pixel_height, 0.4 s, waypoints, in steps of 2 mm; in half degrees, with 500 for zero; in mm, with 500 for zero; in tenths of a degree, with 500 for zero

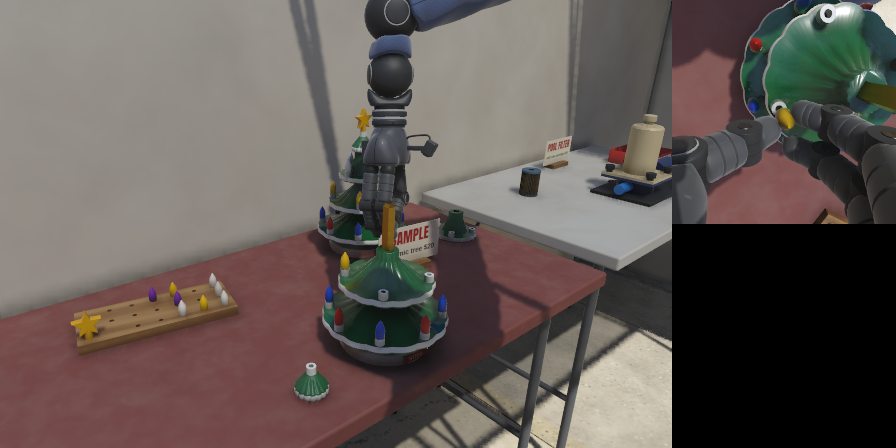R 92 343 850, 0 98 -19, -50 -16 -85, 3, tips 0 -14 175, 15 15 178, -15 10 176. Base. Camera 1268, 0 37 93, 100 0 0

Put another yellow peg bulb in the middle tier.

R386229459502500499497t500505498i500493498m500501500 B500500500
